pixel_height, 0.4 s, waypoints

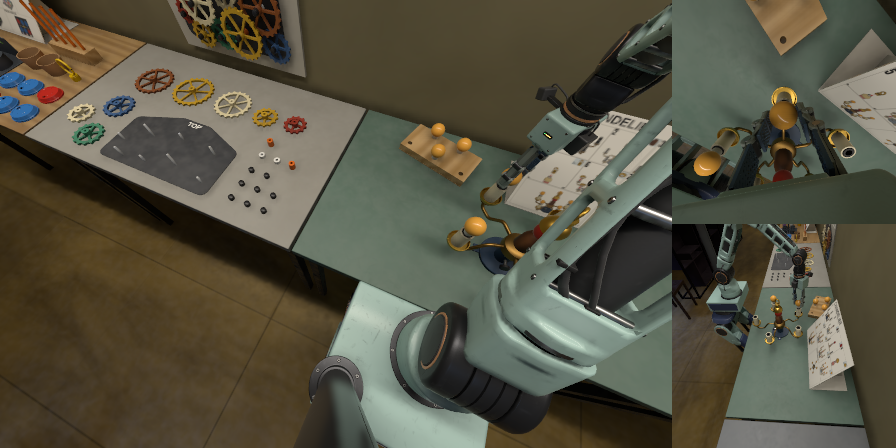R 441 498 376, 0 100 0, 88 1 47, 42. Base. Camera 683, 0 90 44, 100 0 0

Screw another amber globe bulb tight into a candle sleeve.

R512174185500604500494 B500500500
